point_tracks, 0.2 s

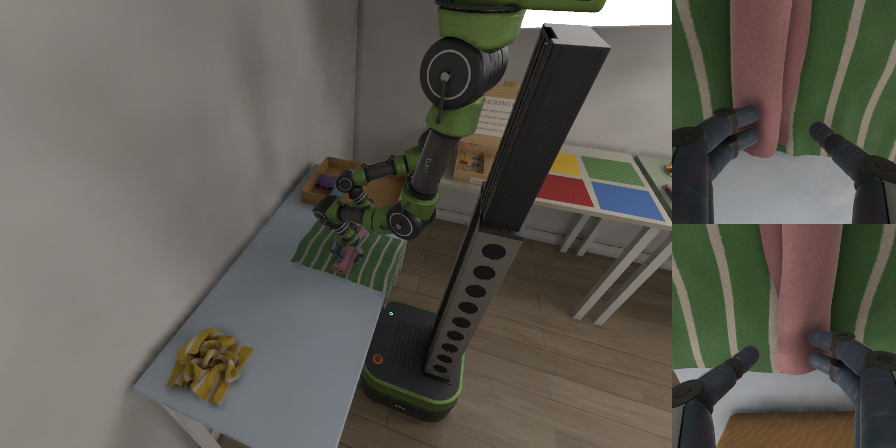R 114 20 1360, 5 76 64, -93 -19 30, 45, tips 0 -31 145, 12 31 147, -12 31 147. L 45 133 1231, 5 76 64, 93 19 -30, 45, tips 0 32 146, 12 -30 147, -12 -30 146. Base. Camera 1760, 0 -75 -66
0: (362.1, 204.9, 1.283)
1: (369.5, 229.3, 1.350)
2: (354.7, 226.2, 1.369)
3: (0.000, -0.031, 0.145)
4: (0.012, 0.031, 0.147)
5: (-0.012, 0.031, 0.147)
10: (345.9, 234.6, 1.154)
11: (354.9, 259.8, 1.222)
12: (338.8, 256.1, 1.241)
13: (0.000, 0.032, 0.146)
14: (0.012, -0.030, 0.147)
15: (-0.012, -0.030, 0.146)
base: (0.000, 0.000, 0.000)

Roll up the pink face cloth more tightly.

0: (361.0, 203.6, 1.280)
1: (367.4, 227.8, 1.349)
2: (354.7, 225.2, 1.366)
3: (0.000, -0.027, 0.145)
4: (0.012, 0.026, 0.147)
5: (-0.012, 0.026, 0.147)
10: (344.6, 233.2, 1.152)
11: (352.5, 258.0, 1.222)
12: (338.9, 254.8, 1.238)
13: (0.000, 0.027, 0.146)
14: (0.012, -0.025, 0.147)
15: (-0.012, -0.025, 0.146)
